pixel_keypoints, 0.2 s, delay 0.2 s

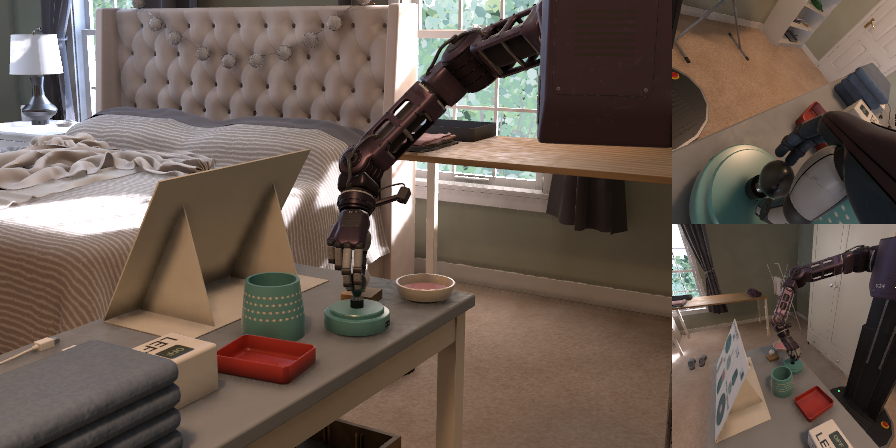R 36 94 1527, 2 97 23, -24 23 -94, 42, tips 13 12 104, 20 66 106, 5 66 105, -8 35 54, -18 34 48. Base. Camera 516, -1 -98 -22

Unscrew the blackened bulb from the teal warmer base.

R518476500537577488501584509t500500500m500501500r500499501l501499502 B500500500
